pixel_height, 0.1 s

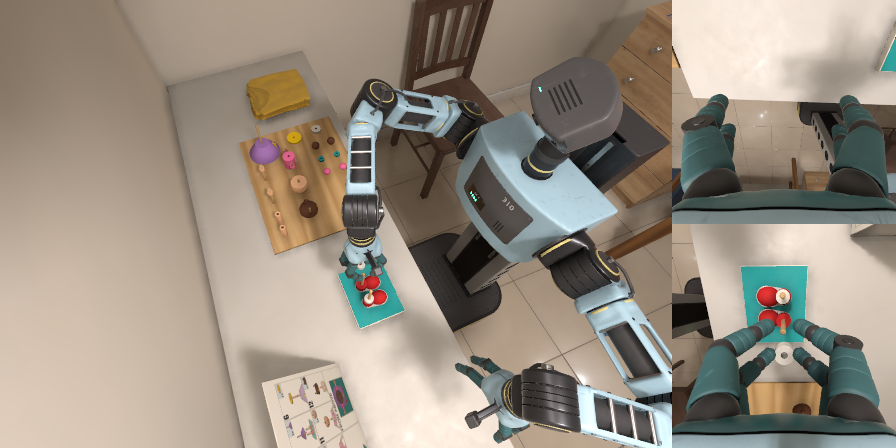R 54 776 274, 7 98 -20, -93 0 -36, 18, tips 19 -17 131, 19 17 131, -19 18 131, -19 -17 131. L 284 735 -8, 0 100 0, -39 0 92, 112, tips 19 66 131, 19 -66 131, -19 -66 131, -19 66 131. Base. Camera 945, -2 89 46, 100 2 0

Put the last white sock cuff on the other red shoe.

R363268170500500500501t500500500i500501500m500496499r500503499 L486396211500500500500 B500500500
